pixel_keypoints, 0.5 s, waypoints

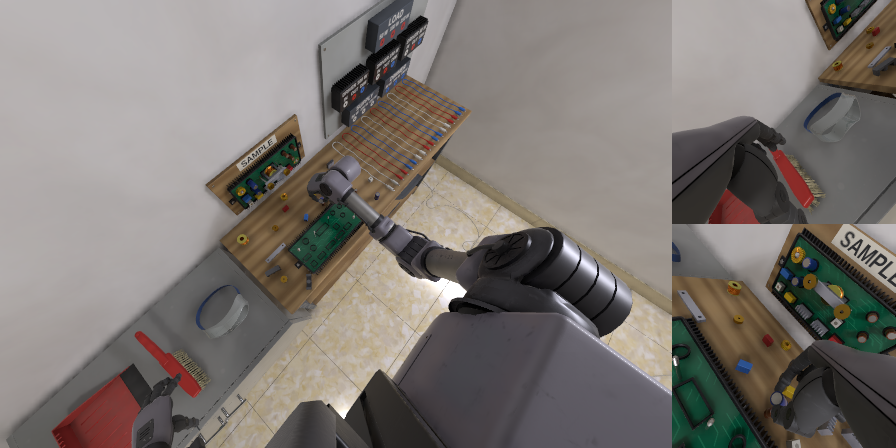R -59 -96 863, 8 41 91, -93 -31 22, 6, tips 14 32 124, 22 60 125, 5 45 63, -12 43 56, -28 40 51. L -386 448 567, -9 37 92, 63 74 -24, 96, tips 15 12 123, 26 -105 124, 5 -106 125, -16 -106 122, -40 -102 103. Base. Camera 1665, 0 -36 -93

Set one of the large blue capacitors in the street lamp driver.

R462464512472507462468507458t503513496i499487495m500500500r500500500l500500500 L316793500 B500500500
